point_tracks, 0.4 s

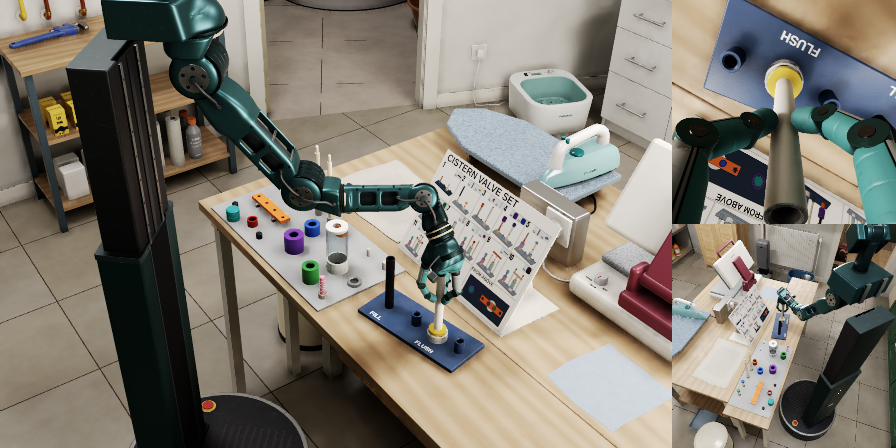R 238 163 1988, 1 82 57, -64 -44 64, 14, tips 0 -14 152, 13 8 152, -14 8 152. Base. Camera 1431, -1 -81 -58
0: (442.7, 252.4, 1.920)
1: (444.6, 298.3, 1.977)
2: (434.1, 291.0, 1.999)
3: (0.000, -0.014, 0.152)
4: (0.013, 0.008, 0.152)
5: (-0.014, 0.008, 0.152)
base: (0.000, 0.000, 0.000)

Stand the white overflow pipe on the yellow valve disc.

0: (442.6, 252.5, 1.920)
1: (445.6, 299.0, 1.975)
2: (433.2, 290.5, 2.001)
3: (0.000, -0.018, 0.152)
4: (0.016, 0.009, 0.152)
5: (-0.017, 0.010, 0.151)
